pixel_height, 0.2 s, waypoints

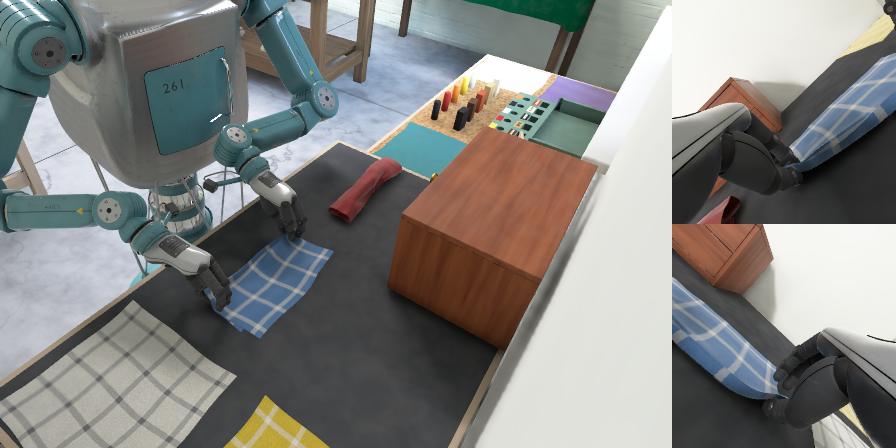R -172 663 527, 40 88 -25, 75 -47 -47, 25, tips 15 27 124, 21 67 126, 4 66 126. L -49 666 705, 36 89 -29, -69 46 56, 0, tips 14 -35 125, 21 -48 125, 4 -48 125. Base. Camera 687, 4 67 74, 100 -6 0

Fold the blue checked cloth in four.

R212297024500500500501t500500500i500500500m500500500 L291233022t502483494i499510496m500504498
